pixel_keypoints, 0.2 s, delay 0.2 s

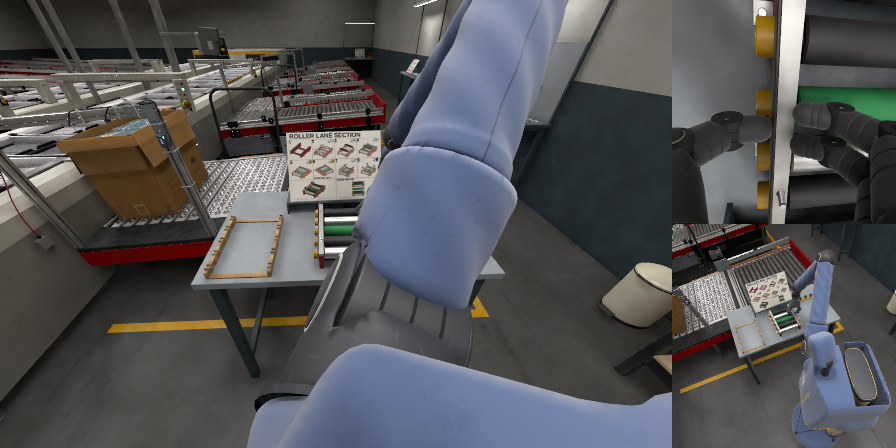R 146 -1 964, -15 80 59, -99 -9 -12, 15, tips 0 -21 158, 15 16 159, -15 16 159. Base. Head -74 37. Camera 654, 0 -80 -60

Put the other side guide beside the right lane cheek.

R544460502542500503530498500t500493501i500511501m500511501 B500500500 E500500
